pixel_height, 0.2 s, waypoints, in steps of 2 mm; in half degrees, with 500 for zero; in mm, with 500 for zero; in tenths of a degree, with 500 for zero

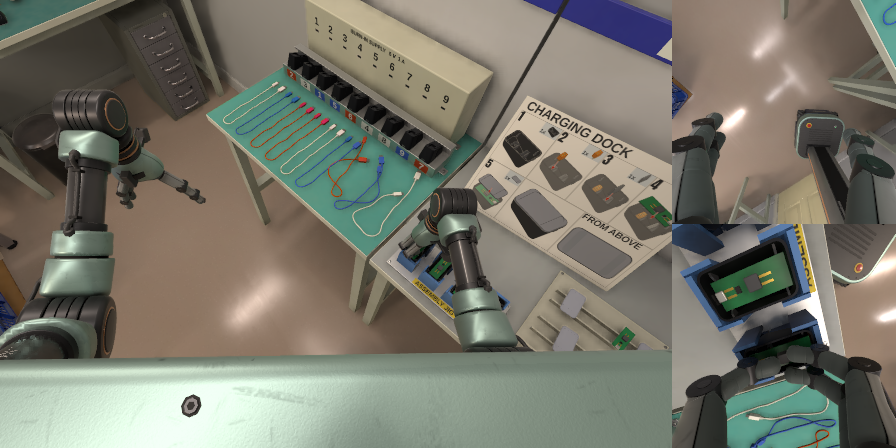R 210 783 354, -7 99 7, -88 -3 -47, 4, tips 0 -12 130, 12 11 131, -12 7 130. L -366 596 382, 0 100 0, 100 0 1, 126, tips 0 75 145, 12 -74 147, -12 -74 147. Base. Camera 1645, 0 88 47, 100 0 0

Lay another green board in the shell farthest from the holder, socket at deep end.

R416246430500500500496t500502499i500497499m500500500 L163198525500500500500 B500500500
